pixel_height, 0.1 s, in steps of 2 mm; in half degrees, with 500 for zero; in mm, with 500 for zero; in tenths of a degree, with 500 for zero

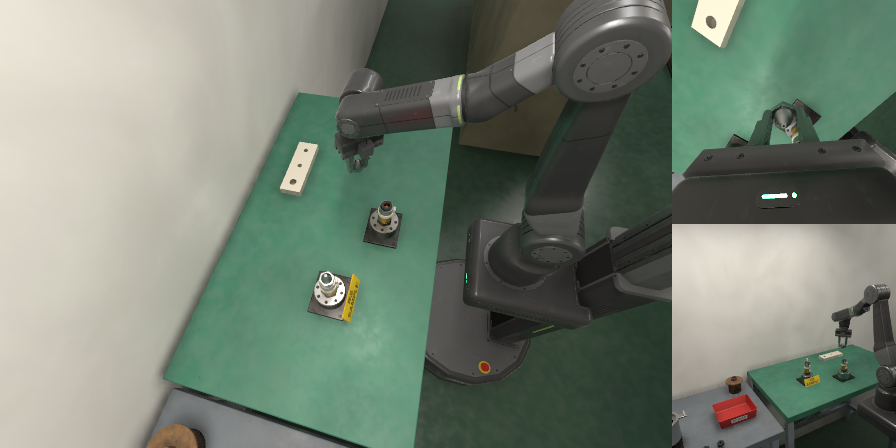R 20 637 526, -4 100 2, 90 3 44, 33. Base. Camera 1683, -5 88 48, 100 6 0

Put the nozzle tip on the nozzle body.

R370175524500483500490 B500500500
